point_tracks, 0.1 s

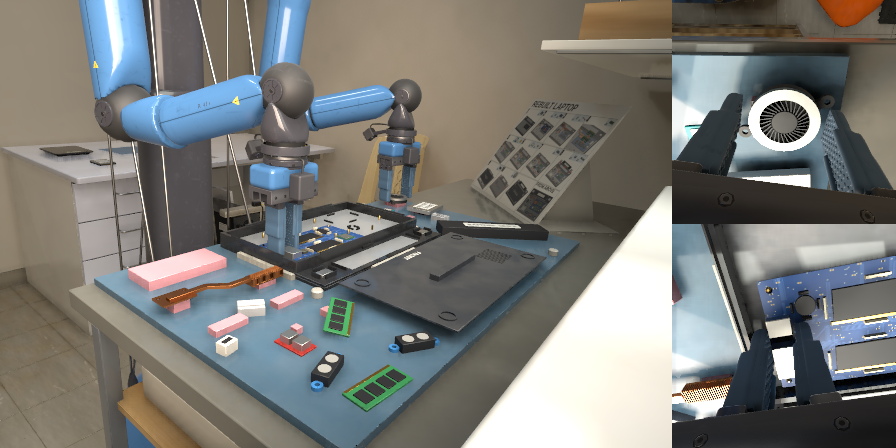R -80 30 686, -6 95 29, 64 -19 74, 19. L 142 -72 1071, -5 95 29, 77 -15 62, 64. Base. Camera 277, 5 -95 -30
0: (284.1, 164.6, 0.651)
1: (272.7, 245.8, 0.672)
2: (291.6, 240.0, 0.701)
10: (399.3, 142.0, 1.036)
11: (406.6, 190.9, 1.097)
12: (382.4, 194.9, 1.045)
base: (0.000, 0.000, 0.000)

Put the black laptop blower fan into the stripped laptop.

0: (283.9, 166.8, 0.652)
1: (277.5, 246.4, 0.680)
2: (287.1, 243.3, 0.695)
10: (399.4, 141.8, 1.036)
11: (406.6, 190.8, 1.097)
12: (382.5, 194.7, 1.045)
